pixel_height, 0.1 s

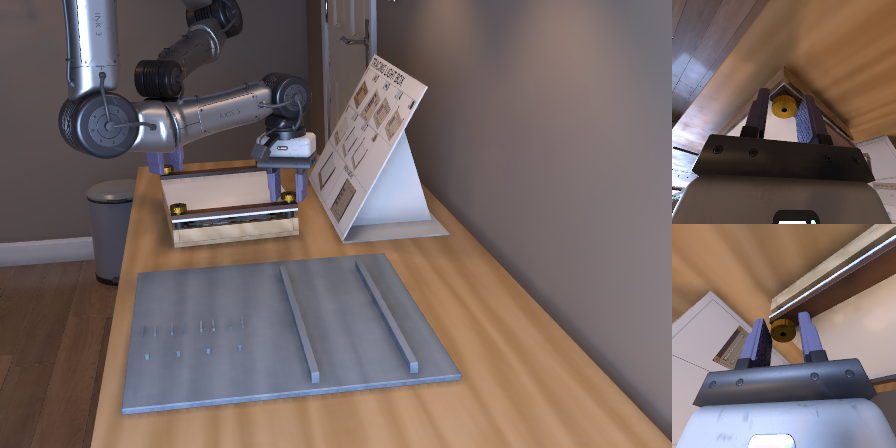R -95 443 1539, 0 100 -1, -98 0 20, 36. L -351 443 1756, 0 100 0, 67 0 74, 36. Base. Camera 521, -1 31 95, 100 3 0

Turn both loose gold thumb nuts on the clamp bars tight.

R287192078501445499500 L165165078500455500500 B500500500
